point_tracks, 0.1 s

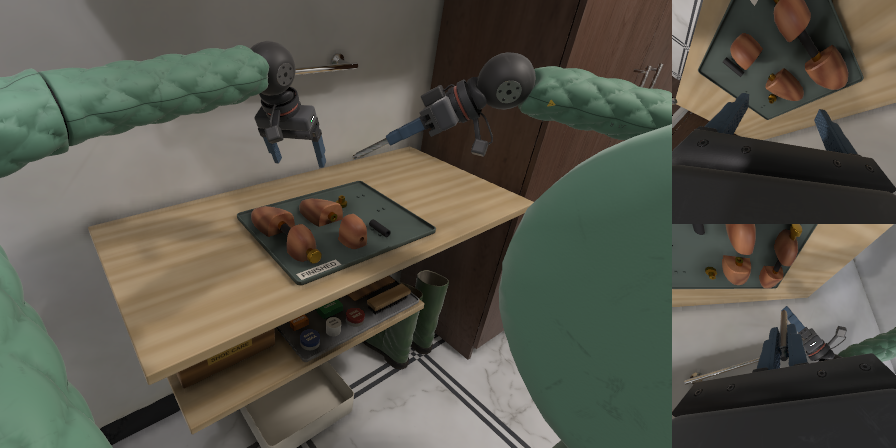R 112 -165 778, -80 33 50, -36 39 -85, 11. L -78 -139 868, 17 62 76, -94 -13 32, 93. Base. Camera 546, 4 -85 -52
0: (453.9, 105.8, 0.718)
1: (395.9, 134.0, 0.791)
2: (392.0, 137.5, 0.765)
10: (282.6, 110.2, 0.776)
11: (274.2, 155.3, 0.886)
12: (322.7, 159.6, 0.850)
base: (0.000, 0.000, 0.000)

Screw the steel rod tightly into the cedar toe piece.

0: (456.3, 111.1, 0.709)
1: (397.5, 137.9, 0.782)
2: (394.8, 141.2, 0.766)
10: (300.8, 119.8, 0.842)
11: (283.6, 169.7, 0.927)
12: (333.3, 165.3, 0.923)
